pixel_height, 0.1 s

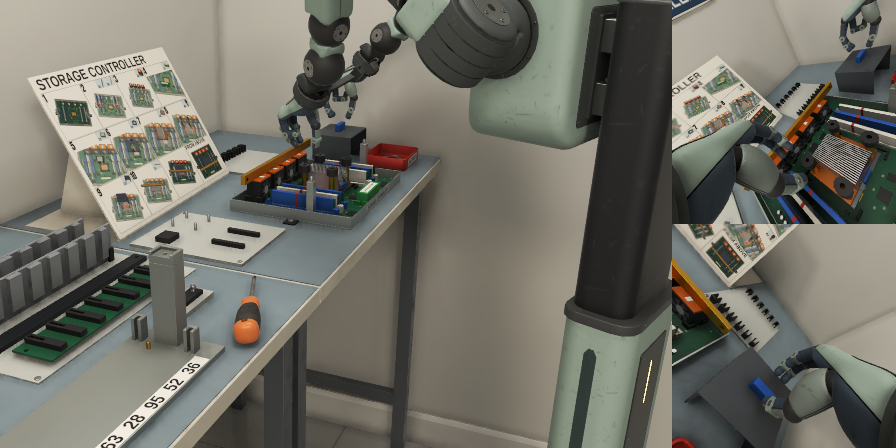R 18 377 1709, -1 100 1, -94 -1 35, 28, tips 12 19 104, 20 60 105, 5 59 105, -8 34 56. L -48 363 1388, 19 95 23, 77 0 -64, 32, tips 13 -17 105, 20 -62 105, 5 -62 105, -8 -34 55. Base. Camera 481, 1 36 93, 100 -2 0

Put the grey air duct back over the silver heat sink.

R339112104500500500501t500500500i500501500m500500500r500500500 L285145120489487507500t500501500i500500500m500500500r500500500 B500500500
